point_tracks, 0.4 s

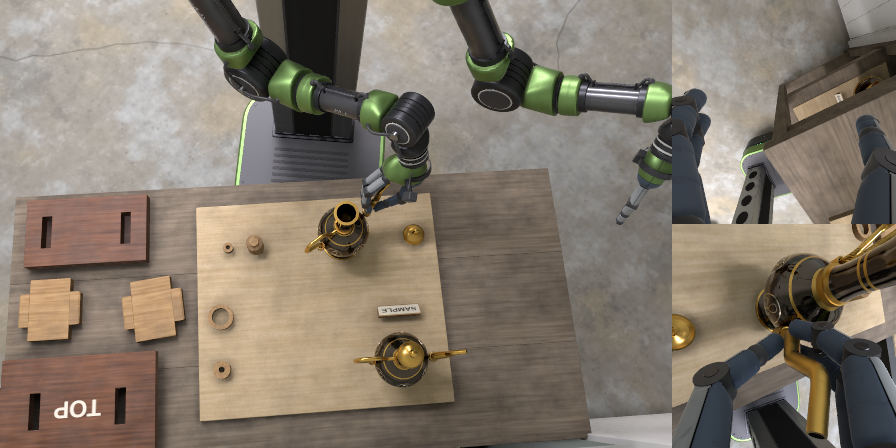R 79 -40 1305, -49 58 65, -86 -22 -45, 3, tips 0 -9 145, 12 13 146, -12 11 146. L 615 -74 1309, 9 33 94, -49 84 -24, 126, tips 0 75 145, 12 -74 147, -12 -74 147. Base. Camera 1388, 3 -27 -96
0: (406.7, 166.2, 1.226)
1: (378.5, 204.8, 1.310)
2: (369.0, 202.2, 1.299)
3: (0.000, -0.009, 0.145)
4: (0.012, 0.013, 0.146)
5: (-0.012, 0.011, 0.146)
10: (657.4, 162.7, 1.196)
11: (621.3, 216.6, 1.291)
12: (647.8, 157.9, 1.327)
13: (0.000, 0.075, 0.145)
14: (0.012, -0.074, 0.147)
15: (-0.012, -0.074, 0.147)
base: (0.000, 0.000, 0.000)

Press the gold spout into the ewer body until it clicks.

0: (407.4, 166.9, 1.227)
1: (378.4, 205.3, 1.310)
2: (370.2, 203.0, 1.301)
3: (0.000, -0.011, 0.145)
4: (0.012, 0.007, 0.147)
5: (-0.012, 0.010, 0.147)
10: (657.6, 162.9, 1.196)
11: (621.4, 216.8, 1.291)
12: (648.0, 158.1, 1.327)
